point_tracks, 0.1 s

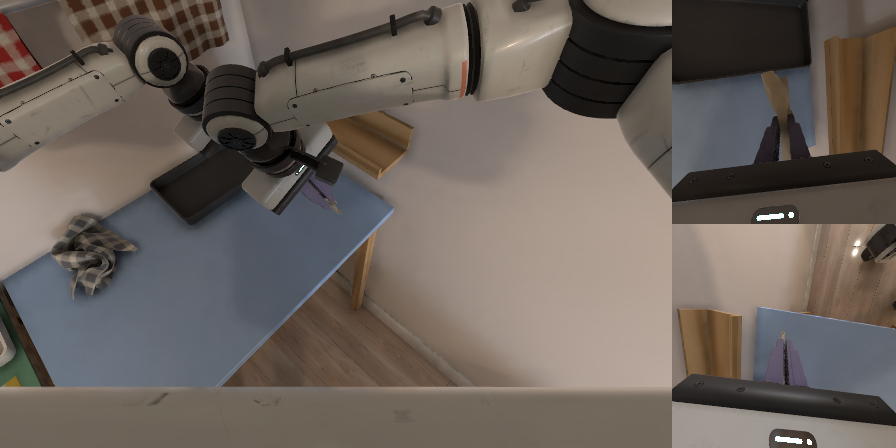R -20 -44 524, 28 26 92, -63 78 -2, 4. L -142 -135 587, 28 26 92, 62 -79 3, 15. Base. Head 0 56. Camera 573, 0 -56 -83
0: (296.3, 169.4, 0.413)
1: (328.1, 192.8, 0.524)
2: (319.6, 203.4, 0.524)
10: (225.0, 119.8, 0.476)
11: (268.5, 148.1, 0.588)
12: (257.6, 161.8, 0.587)
base: (0.000, 0.000, 0.000)
head: (0.000, 0.976)

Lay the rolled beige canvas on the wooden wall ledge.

0: (298.9, 162.7, 0.409)
1: (331.1, 186.5, 0.520)
2: (322.0, 198.0, 0.520)
10: (226.2, 113.1, 0.471)
11: (270.1, 142.5, 0.582)
12: (259.8, 155.6, 0.582)
